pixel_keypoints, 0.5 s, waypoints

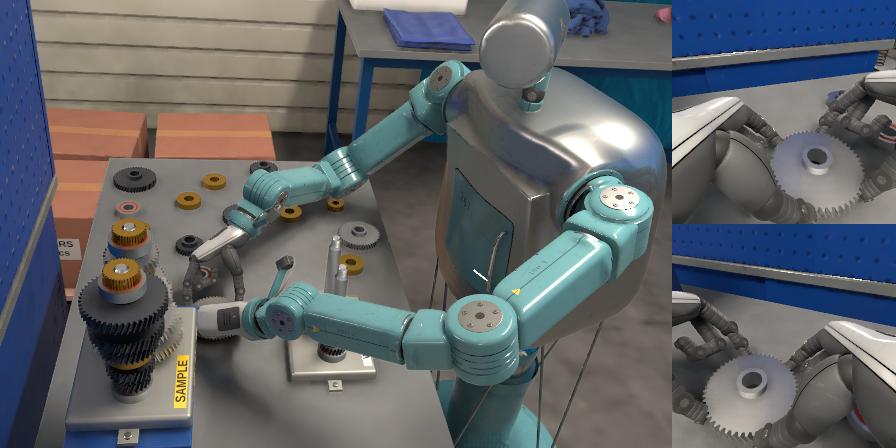R -218 138 1267, 5 100 -6, -98 3 -20, 49, tips 9 2 124, 12 89 125, 6 44 64. L -205 172 1216, -21 27 94, 97 -5 23, 49, tips 11 -3 124, 12 -89 125, 7 -44 64. Base. Camera 879, 10 -82 -57

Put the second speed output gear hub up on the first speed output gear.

R350458457380554465349564457t506517501i505482500m500501499 L389557478388577478357587471t507483500i504518500m499499499 B500499500
